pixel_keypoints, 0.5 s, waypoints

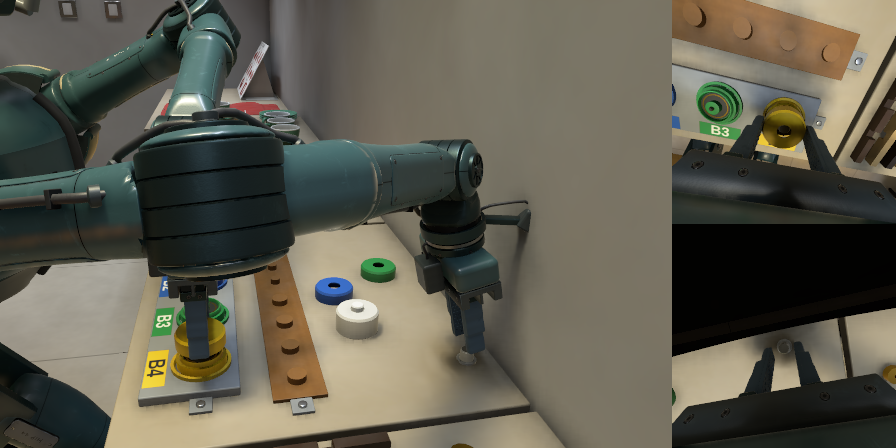R 156 130 641, 21 89 40, 22 36 -91, 28. L -153 119 602, -3 93 37, 21 37 -91, 55. Base. Camera 391, 2 -93 -37

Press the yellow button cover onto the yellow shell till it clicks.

R617529500621645500639678500 L357536517364705522365658505 B500500500
